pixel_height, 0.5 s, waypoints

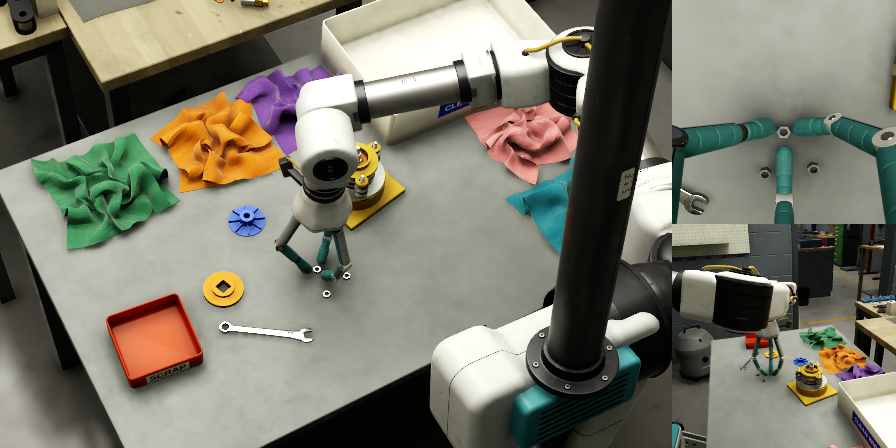R 54 1454 930, 0 100 0, 98 0 19, 18, tips 0 -15 199, 13 8 199, -13 8 200. Base. Camera 1468, 5 82 57, 100 -6 0

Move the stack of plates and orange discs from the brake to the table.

R322223114500483500558t500469500i527515500m473515500 B500500500
